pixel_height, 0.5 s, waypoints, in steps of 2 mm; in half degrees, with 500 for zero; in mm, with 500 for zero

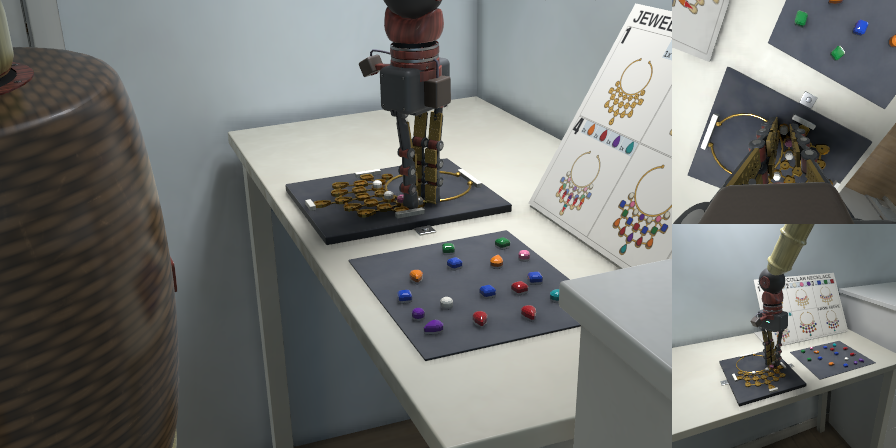R 89 430 1110, 0 100 0, -68 0 -73, 19. Camera 1246, -2 39 92, 100 6 0

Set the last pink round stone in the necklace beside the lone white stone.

R429176421500501500500
